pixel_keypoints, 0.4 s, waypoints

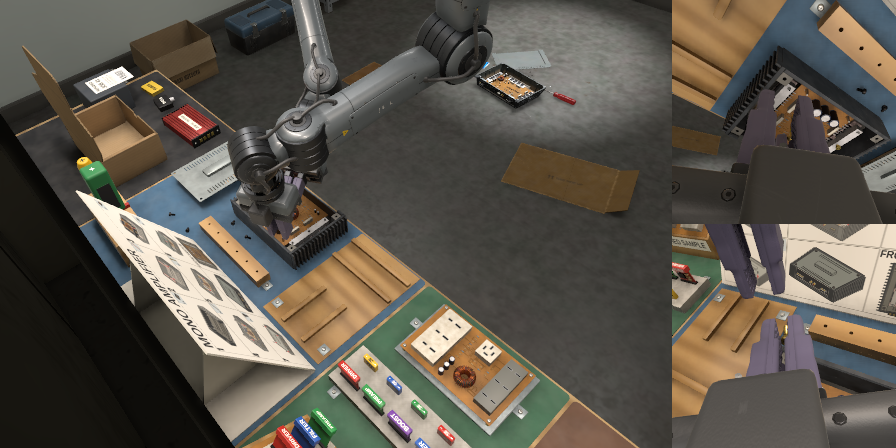R -97 -30 1022, -25 92 -31, -95 -18 25, 8. L -103 8 970, 10 54 84, -93 -25 27, 17. Base. Camera 868, -7 -66 -75

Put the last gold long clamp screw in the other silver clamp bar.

R467393465464484522454482521 L483448500472515487487531480 B500500500
